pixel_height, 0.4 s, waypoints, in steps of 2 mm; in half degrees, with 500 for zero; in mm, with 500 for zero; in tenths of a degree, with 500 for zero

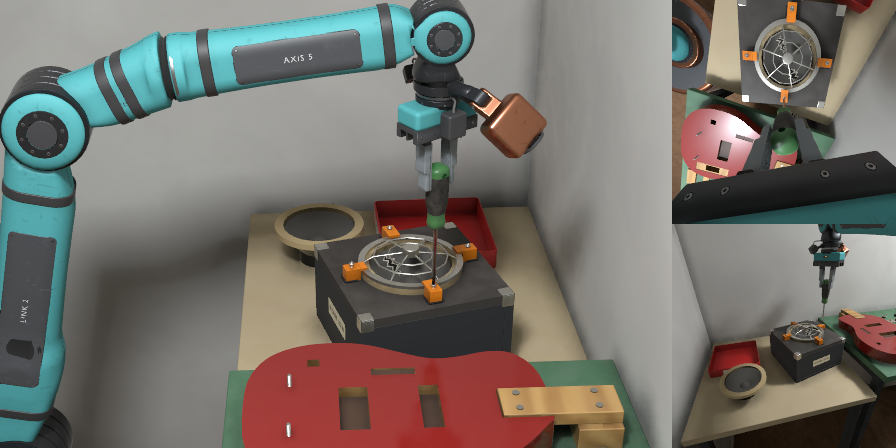R 133 708 1462, 0 100 0, 82 0 58, 31. Base. Camera 1814, -1 47 88, 100 2 0

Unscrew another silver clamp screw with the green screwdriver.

R434178552500376501469 B500500500
